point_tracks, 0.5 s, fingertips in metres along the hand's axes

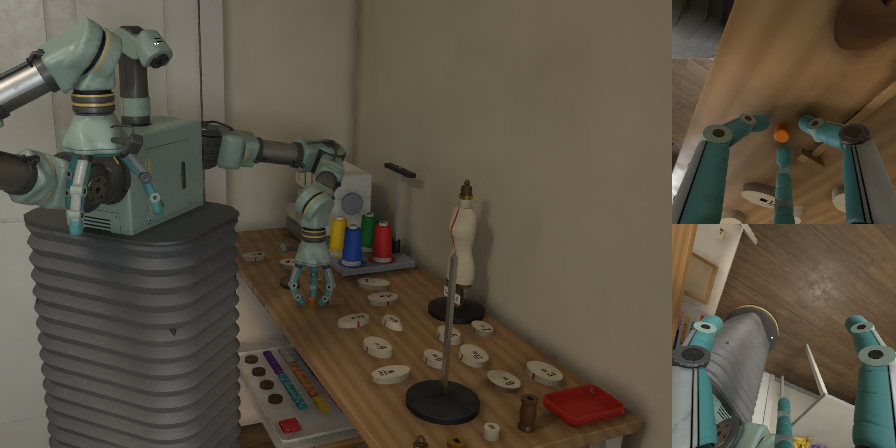R -356 -20 1050, -2 96 29, -92 9 -38, 142, tips 0 -82 147, 71 41 147, -71 41 147. L -59 184 1713, -3 97 23, 3 -23 97, 39, tips 0 28 147, 24 -14 147, -24 -14 147. Base. Camera 696, 3 -96 -29
0: (94.9, 131.5, 1.015)
1: (155.3, 205.4, 1.081)
2: (43.6, 214.6, 1.019)
3 thumb: (0.000, -0.082, 0.147)
4 index: (0.071, 0.041, 0.147)
5 middle: (-0.071, 0.041, 0.147)
10: (312.4, 250.5, 1.685)
11: (311.9, 293.0, 1.741)
12: (310.3, 301.0, 1.684)
13 thumb: (0.000, 0.028, 0.147)
14 index: (0.024, -0.014, 0.147)
15 middle: (-0.024, -0.014, 0.147)
base: (0.000, 0.000, 0.000)

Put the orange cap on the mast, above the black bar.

0: (95.3, 131.6, 1.015)
1: (155.6, 205.5, 1.081)
2: (43.9, 214.6, 1.019)
10: (312.4, 250.8, 1.685)
11: (311.7, 294.3, 1.735)
12: (310.5, 300.4, 1.691)
13 thumb: (0.000, 0.020, 0.147)
14 index: (0.016, -0.009, 0.147)
15 middle: (-0.017, -0.010, 0.147)
